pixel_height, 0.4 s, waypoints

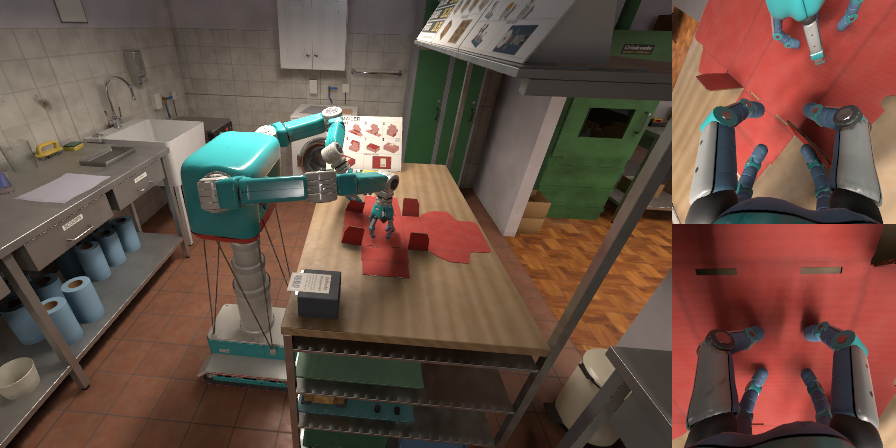R 189 673 1051, 0 100 0, -63 0 77, 62, tips 0 -37 123, 37 0 123, 0 38 123, -36 0 123. L 122 594 1195, 59 78 -21, -33 -1 -94, 60, tips 0 36 123, 36 0 123, 0 -37 123, -38 0 123. Base. Camera 688, 1 52 85, 100 -3 0

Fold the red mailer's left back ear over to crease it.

R379234000501500499502t500500501i501500503m500502500r501500500 L362192096502489503501t500501500i500500500m500500500r501500500 B500500500
